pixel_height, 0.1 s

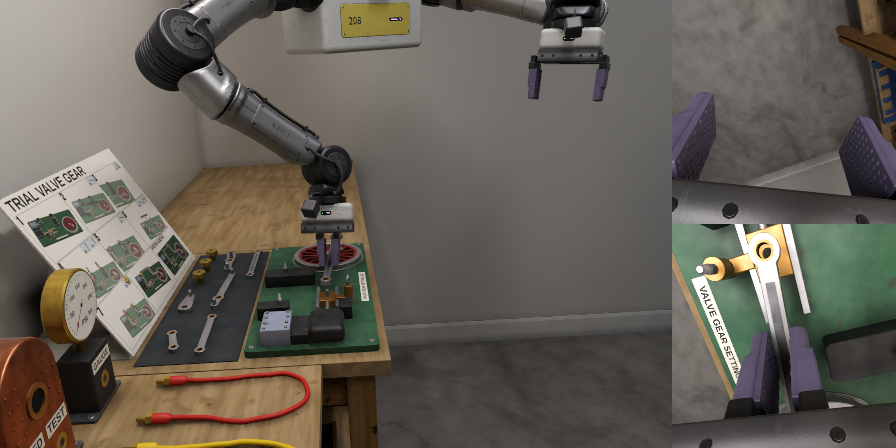R -36 383 966, -3 95 -30, -100 0 8, 12. L 389 106 982, -11 99 -11, -84 -3 54, 94. Base. Camera 450, -2 31 95, 100 6 0

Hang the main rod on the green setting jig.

R328262060501500500488 L564092344 B500500500
